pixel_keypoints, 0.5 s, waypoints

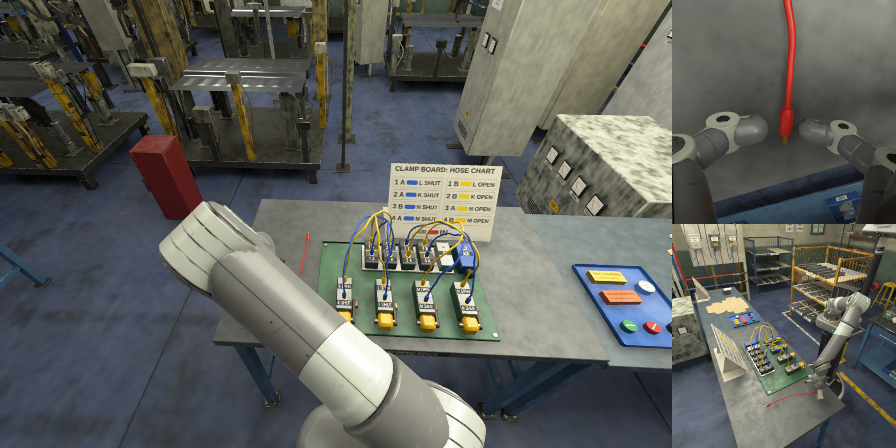R -213 277 971, 0 75 67, 87 32 -36, 27, tips 0 -26 158, 30 125 157, 0 24 160, -30 123 159. Base. Head -13 45. Camera 904, 0 -70 -71

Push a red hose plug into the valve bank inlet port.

R430598508431626506440634509t500500500i500500500m500499500r500503497 B500500500
